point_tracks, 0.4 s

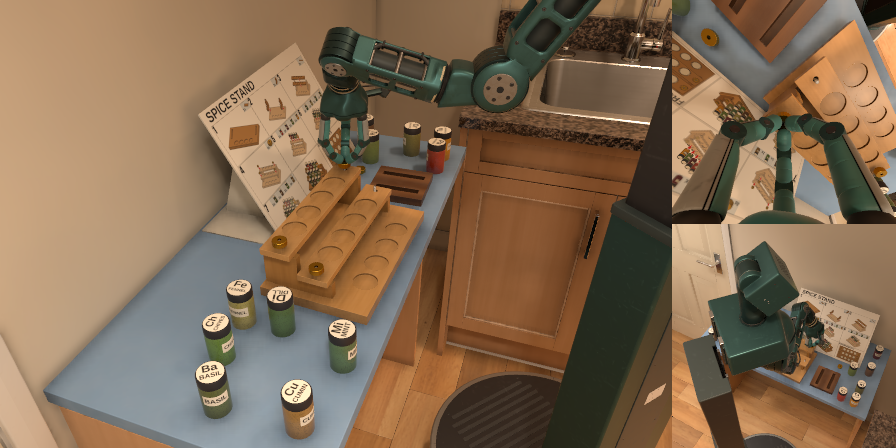R 18 -138 1150, 2 82 57, -6 57 -82, 7, tips 0 -12 153, 9 5 151, -10 6 152. Base. Camera 680, -3 -82 -57
0: (343.1, 97.6, 1.082)
1: (344.1, 151.2, 1.160)
2: (343.4, 157.4, 1.139)
3: (0.000, -0.012, 0.153)
4: (0.009, 0.005, 0.151)
5: (-0.010, 0.006, 0.152)
base: (0.000, 0.000, 0.000)

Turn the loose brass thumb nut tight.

0: (342.3, 96.1, 1.080)
1: (343.4, 149.4, 1.160)
2: (343.6, 156.0, 1.137)
4: (0.010, 0.006, 0.153)
5: (-0.011, 0.006, 0.153)
